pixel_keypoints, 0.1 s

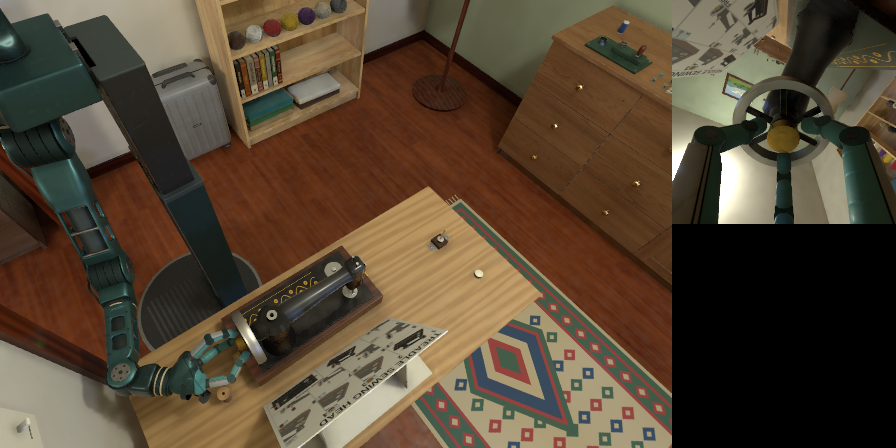R -230 278 902, 82 -47 33, -57 -74 36, 47, tips 0 -32 152, 27 16 152, -27 16 153. Base. Camera 1113, 3 -55 -84

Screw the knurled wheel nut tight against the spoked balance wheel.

R352724500407693503395661498t500505500i496497500m504497500 B500500500
